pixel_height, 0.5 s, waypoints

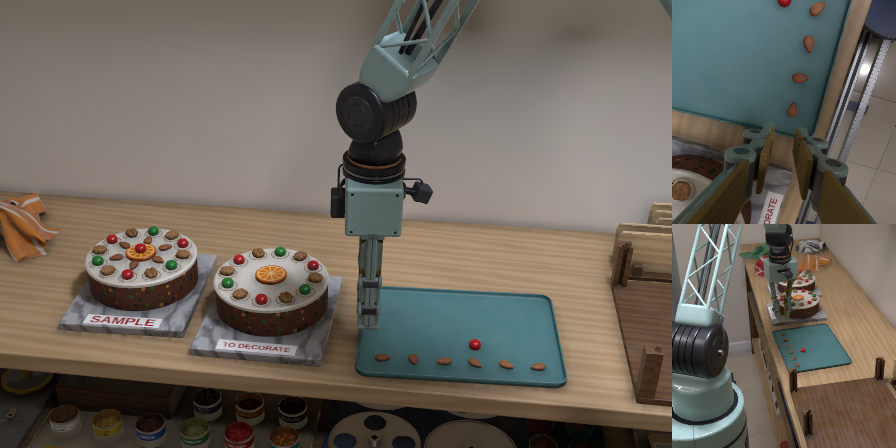R 49 788 1157, -2 100 1, -1 1 -100, 25. Camera 883, 0 48 88, 100 0 0

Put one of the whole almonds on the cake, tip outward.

R385325070499501498500
